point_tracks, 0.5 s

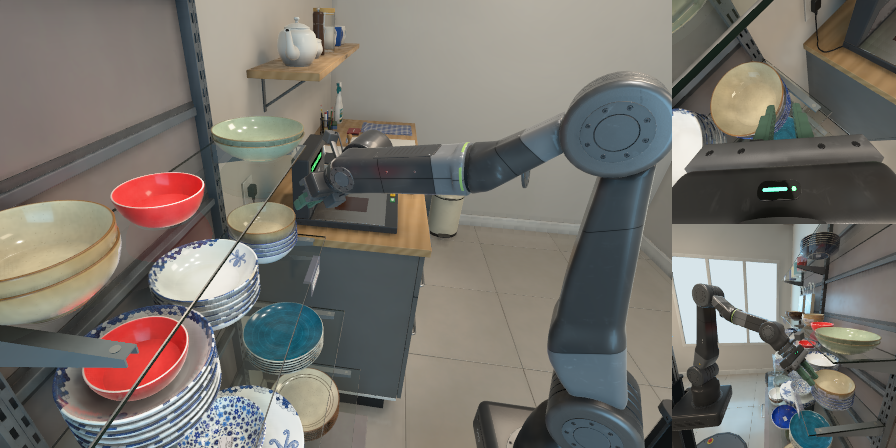R -70 -48 842, -58 35 73, 73 -16 66, 24. Camera 519, 2 -87 -50
0: (334.8, 178.9, 0.754)
1: (296.3, 203.3, 0.827)
2: (311.7, 201.0, 0.856)

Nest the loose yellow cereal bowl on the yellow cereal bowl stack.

0: (317.4, 184.6, 0.794)
1: (282.2, 207.4, 0.867)
2: (297.3, 205.1, 0.896)
